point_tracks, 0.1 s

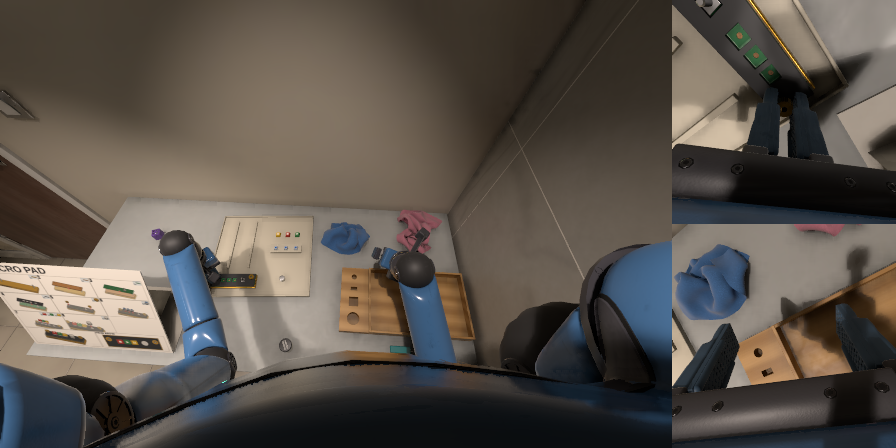R 163 103 739, 2 4 100, 92 39 -3, 94. L -405 172 836, 0 54 84, -74 57 -36, 14. Base. Camera 840, 0 -54 -84
0: (401.0, 263.2, 0.619)
1: (372.8, 250.8, 0.741)
2: (409.1, 266.2, 0.737)
10: (195.1, 260.3, 0.734)
11: (207.3, 278.7, 0.829)
12: (216.9, 272.0, 0.842)
base: (0.000, 0.000, 0.000)

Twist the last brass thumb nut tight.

0: (401.1, 263.3, 0.619)
1: (372.9, 250.9, 0.741)
2: (409.2, 266.2, 0.737)
10: (195.0, 260.1, 0.734)
11: (207.4, 276.3, 0.833)
12: (216.6, 274.1, 0.837)
